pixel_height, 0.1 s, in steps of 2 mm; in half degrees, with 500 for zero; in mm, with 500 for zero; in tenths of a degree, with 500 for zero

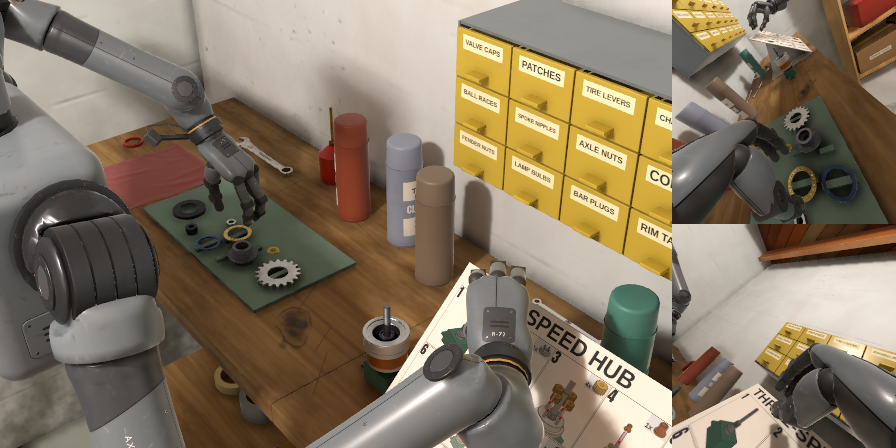R 150 649 815, 16 56 81, 8 -83 55, 12, tips 17 32 124, 25 61 124, 6 61 124, -14 61 121. L -222 811 1311, 1 100 1, -81 0 58, 58, tips 17 -9 123, 27 -84 125, 6 -84 125, -13 -40 67. Base. Camera 1780, -3 54 84, 100 5 0

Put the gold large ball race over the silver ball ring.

R486301565t500500500i500500500m500499500r500500500 L234213480500500500501t500500500i500500500m500500500r500500499 B500500500
